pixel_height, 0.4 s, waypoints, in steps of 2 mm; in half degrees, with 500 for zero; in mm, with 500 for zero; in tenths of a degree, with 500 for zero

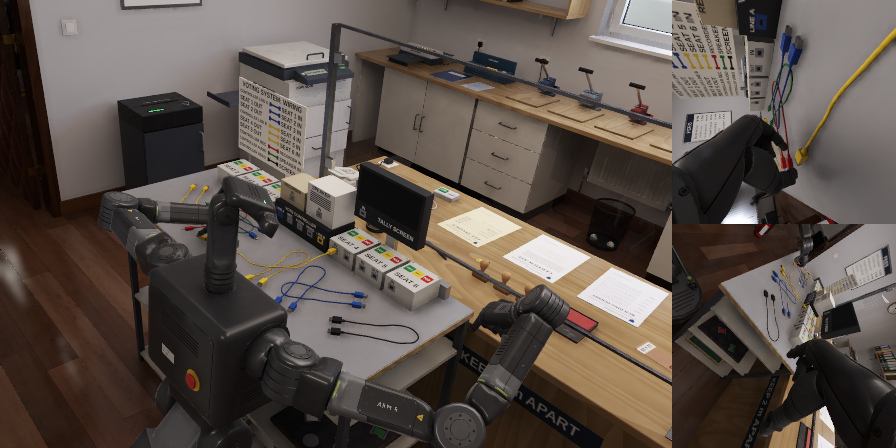R 446 868 1045, 25 94 24, -69 0 72, 72, tips 15 -12 123, 15 106 124, 6 44 74, -10 40 66, -22 39 59. L -358 1044 1733, -65 69 31, -44 0 -90, 17, tips 15 -24 124, 15 -70 125, 6 -43 74, -10 -41 66, -21 -39 60. Base. Camera 1941, 4 49 87, 100 -9 0

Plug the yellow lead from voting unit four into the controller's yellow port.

R493340537500500500499t500500500i500500500m500500500r500500500l500500501 L204235437500502500499t500499501i500501500m500500500r500500500l500500500 B500500500
